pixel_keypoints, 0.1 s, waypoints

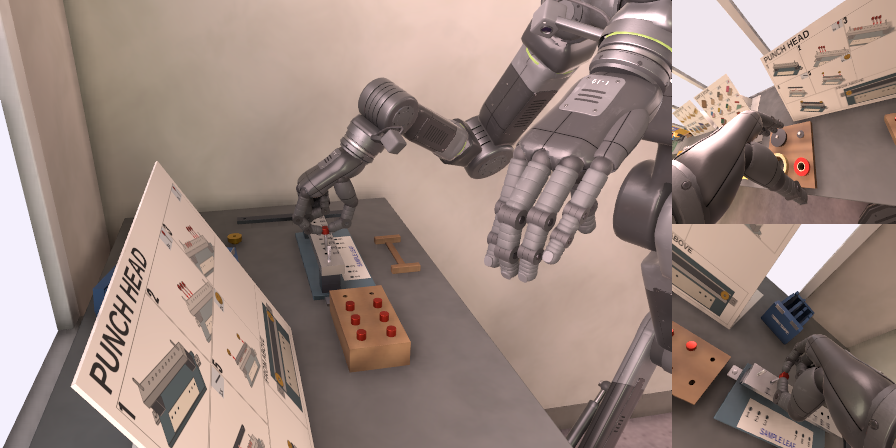R -19 16 902, 1 92 40, -98 8 -16, 2, tips 18 34 106, 19 57 109, 6 45 62, -10 42 56, -22 42 50. L 179 12 482, 2 92 39, 82 -24 52, 96, tips 15 12 123, 21 -106 124, 4 -106 125, -13 -107 122, -28 -104 102. Base. Camera 462, -1 -92 -40

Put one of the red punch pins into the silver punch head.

R486411503492518503482519504t501509495i502489494m500500500r500500500l501499501 L727308501747495501663546501 B500500500
